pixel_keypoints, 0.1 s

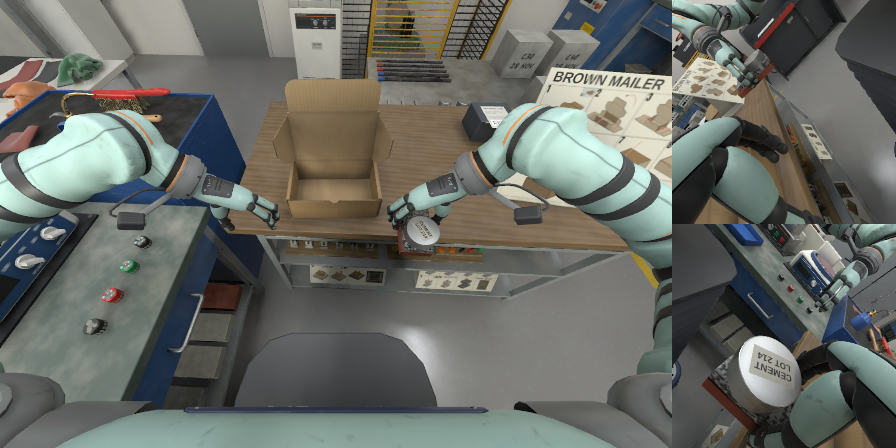R 145 0 418, 0 54 84, -100 -3 2, 49, tips 14 9 105, 17 71 105, 3 71 105. L -158 1 416, 4 53 85, -100 8 0, 66, tips 13 -1 105, 18 -79 106, 3 -79 105. Base. Head 0 50. Camera 1354, 0 -54 -84

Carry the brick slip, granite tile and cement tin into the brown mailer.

R588407572581478555554476555t503535490i500478496m500488498 L372407566392479558431466547t500497500i500503500m500504500 B500500500 E500500
